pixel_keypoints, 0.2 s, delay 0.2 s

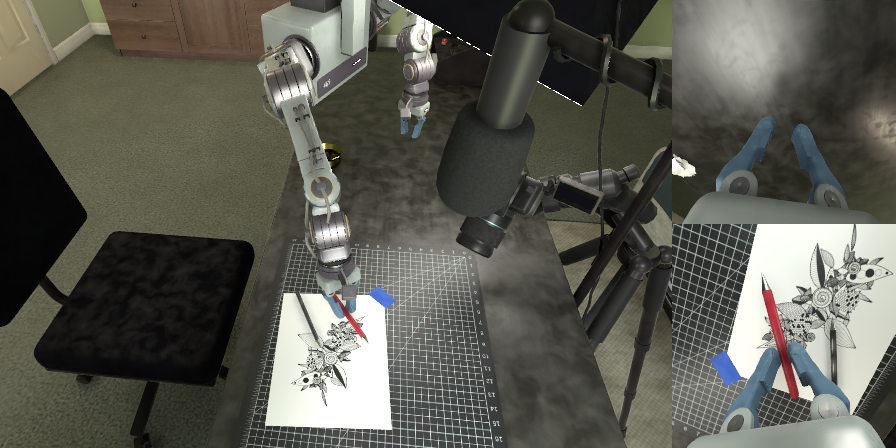R 17 164 851, 16 87 47, -86 35 -37, 9. L 209 -262 1223, 0 72 70, -78 -43 45, 19. Base. Camera 770, 0 -72 -70

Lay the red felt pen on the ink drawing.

R498578518510650512500655518 L578300500567356500579363500 B500500500
